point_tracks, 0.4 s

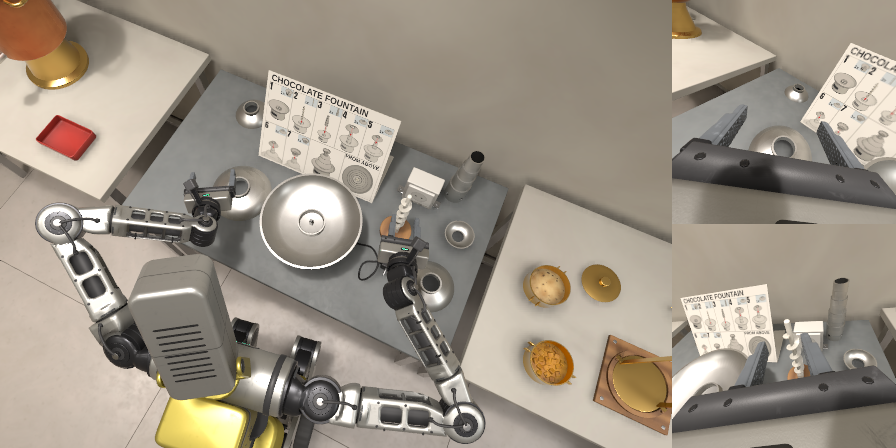R 171 -5 1045, 15 -74 65, 99 16 -4, 46. L -338 -132 1157, -9 -71 70, 100 -8 5, 98. Base. Camera 1263, 1 -36 -93
0: (401.6, 259.3, 0.967)
1: (390.8, 218.7, 1.047)
2: (417.2, 223.1, 1.044)
10: (206.8, 204.8, 1.073)
11: (233.7, 173.5, 1.159)
12: (190.4, 176.8, 1.154)
base: (0.000, 0.000, 0.000)

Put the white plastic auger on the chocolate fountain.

0: (403.9, 256.9, 0.977)
1: (393.7, 217.0, 1.057)
2: (418.7, 221.0, 1.054)
10: (223.7, 211.9, 1.162)
11: (248.3, 182.1, 1.246)
12: (208.1, 184.4, 1.242)
